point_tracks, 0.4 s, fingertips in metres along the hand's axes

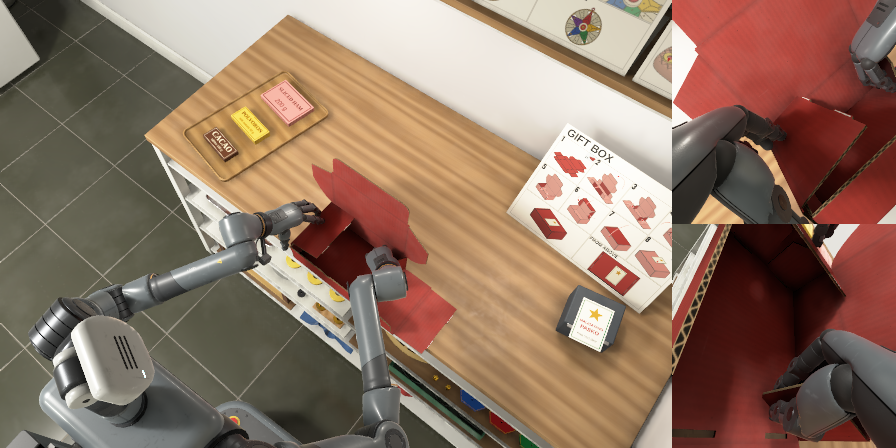R 127 127 1526, 30 35 89, -39 -80 45, 0, tips 17 38 123, 24 51 124, 6 51 123, -13 50 119. L -90 20 1520, 27 33 90, -75 66 -1, 96, tips 17 13 122, 29 -106 123, 6 -108 125, -18 -107 121. Base. Camera 2245, -3 -48 -88
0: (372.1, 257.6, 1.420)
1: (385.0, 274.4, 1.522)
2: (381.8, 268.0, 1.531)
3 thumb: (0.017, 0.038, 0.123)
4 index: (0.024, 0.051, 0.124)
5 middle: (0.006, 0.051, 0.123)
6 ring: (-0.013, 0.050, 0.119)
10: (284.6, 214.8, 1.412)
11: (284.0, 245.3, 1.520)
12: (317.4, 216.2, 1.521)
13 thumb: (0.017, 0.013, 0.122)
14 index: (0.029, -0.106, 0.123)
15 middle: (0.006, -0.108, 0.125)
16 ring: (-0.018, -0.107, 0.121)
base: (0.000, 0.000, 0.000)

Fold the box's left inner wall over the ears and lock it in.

0: (372.7, 260.6, 1.434)
1: (385.3, 278.0, 1.534)
2: (382.1, 271.7, 1.544)
3 thumb: (0.021, 0.070, 0.107)
4 index: (0.023, 0.033, 0.115)
5 middle: (0.006, 0.043, 0.120)
6 ring: (-0.013, 0.049, 0.119)
10: (285.9, 212.8, 1.420)
11: (286.5, 241.0, 1.528)
12: (316.2, 218.4, 1.529)
13 thumb: (0.017, 0.000, 0.123)
14 index: (0.028, -0.093, 0.125)
15 middle: (0.006, -0.093, 0.124)
16 ring: (-0.017, -0.092, 0.121)
